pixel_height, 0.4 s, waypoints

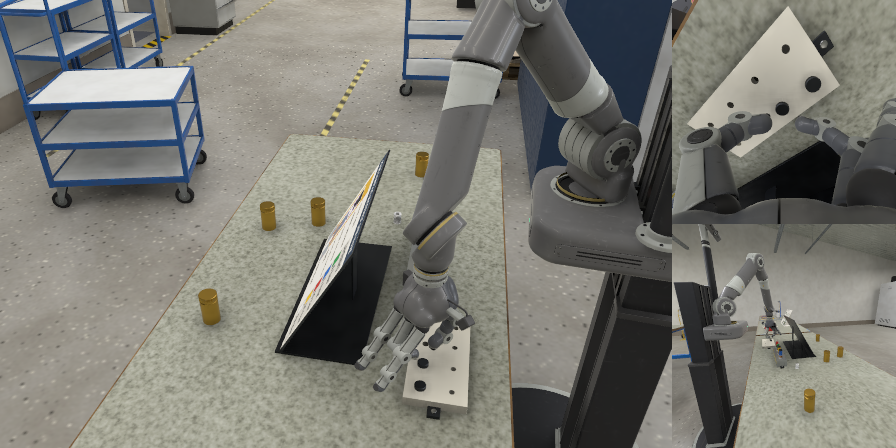R 151 797 802, 0 100 0, -84 0 -54, 28, tips 0 -27 157, 30 125 157, 0 24 160, -30 122 159. Base. Camera 854, -1 54 84, 100 2 0

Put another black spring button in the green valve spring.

R421361027500500500501t500500500i500500500m500499500r500503497 B500500500
